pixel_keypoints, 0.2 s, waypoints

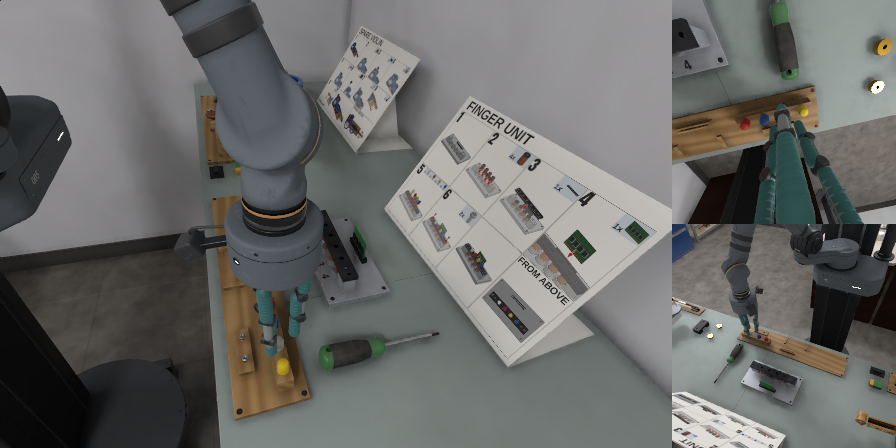R -80 146 485, -9 78 62, 75 47 -47, 32. Base. Camera 493, 8 -78 -62

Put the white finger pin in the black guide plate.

R439566501428641501454675501 B500500500
